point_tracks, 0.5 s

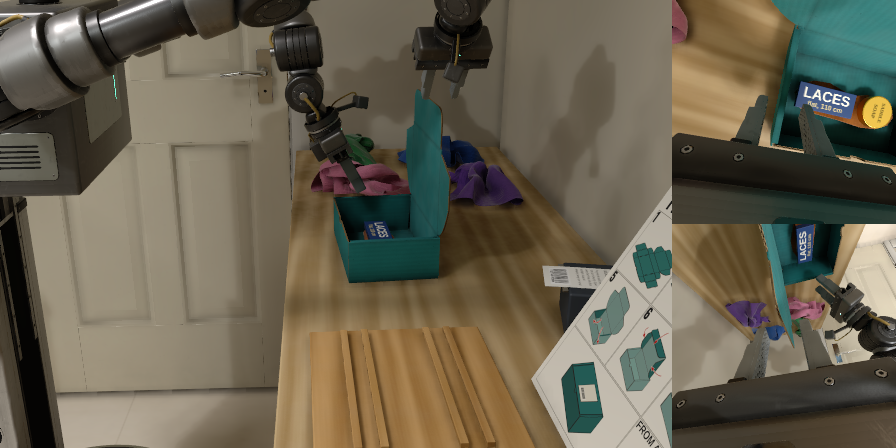R 169 -217 1234, -6 51 86, -99 5 -10, 36. L 42 -82 1498, 48 81 35, 11 34 -93, 38. Base. Camera 538, -1 -94 -34
0: (453.7, 35.5, 1.130)
1: (456.3, 88.3, 1.236)
2: (422.1, 89.4, 1.231)
10: (326.7, 129.3, 1.456)
11: (358.2, 185.5, 1.471)
12: (354.3, 177.0, 1.525)
base: (0.000, 0.000, 0.000)

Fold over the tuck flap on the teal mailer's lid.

0: (453.1, 44.9, 1.147)
1: (453.6, 96.4, 1.252)
2: (424.0, 97.0, 1.248)
10: (331.1, 136.5, 1.462)
11: (362.3, 192.0, 1.478)
12: (358.7, 184.1, 1.528)
